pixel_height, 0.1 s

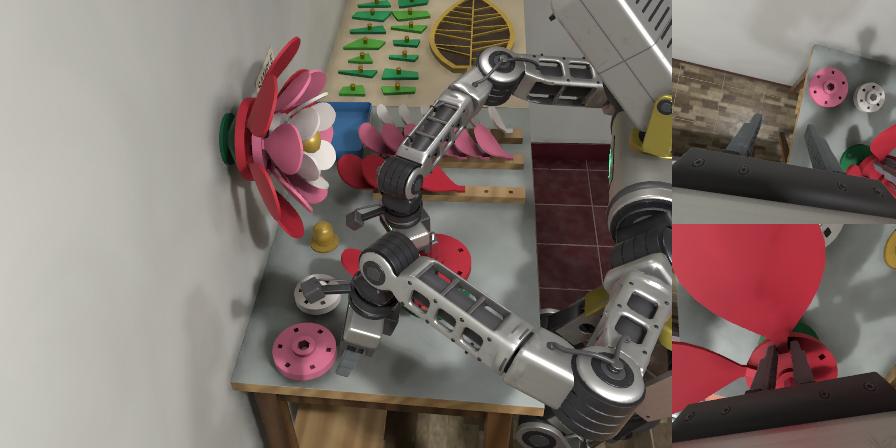R 32 982 909, 1 100 0, -36 0 93, 20. L -69 874 646, -34 94 5, 16 0 99, 60. Base. Camera 1086, -7 69 72, 100 10 0

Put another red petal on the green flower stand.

R404254128500500500500 L347348212 B500500500
